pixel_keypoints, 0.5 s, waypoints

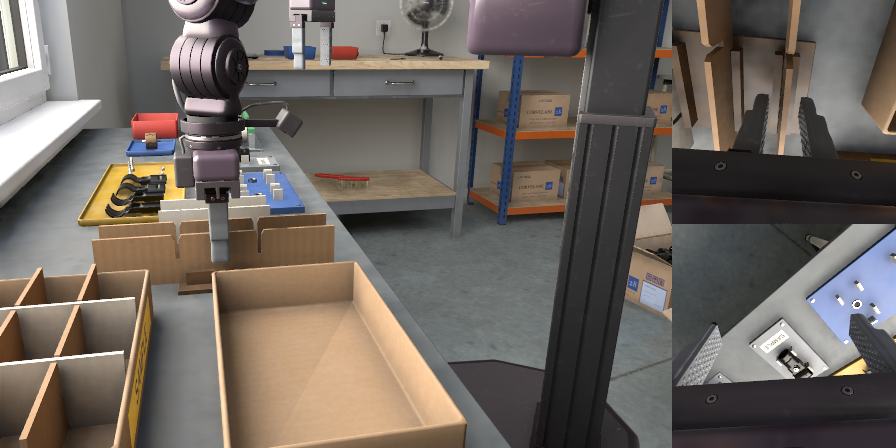R -45 -320 1176, -1 95 32, -39 29 -87, 110. L -138 27 710, -1 95 31, 22 30 -93, 25. Base. Camera 298, 1 -95 -31

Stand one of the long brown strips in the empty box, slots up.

R476159500490254500462259500 L377383500384537517383528485 B500500500
